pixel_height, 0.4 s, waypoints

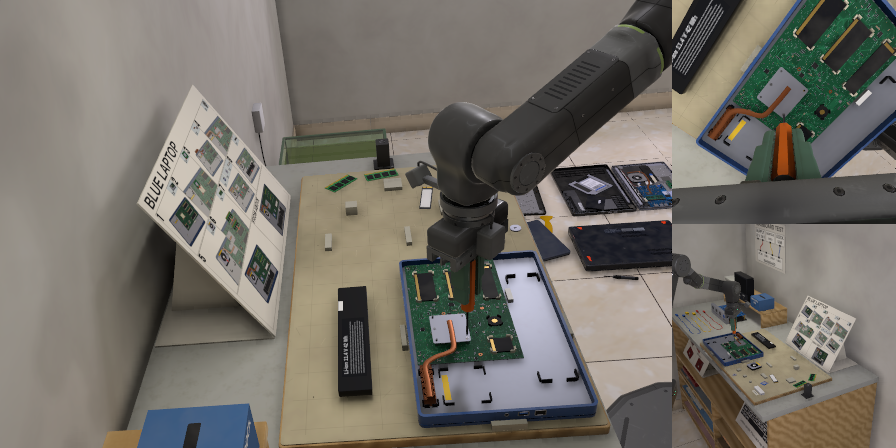R 119 594 711, 0 100 0, 71 0 70, 17. Base. Camera 724, -5 55 83, 100 10 0

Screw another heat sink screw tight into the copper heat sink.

R467289129500409500483 B500500500
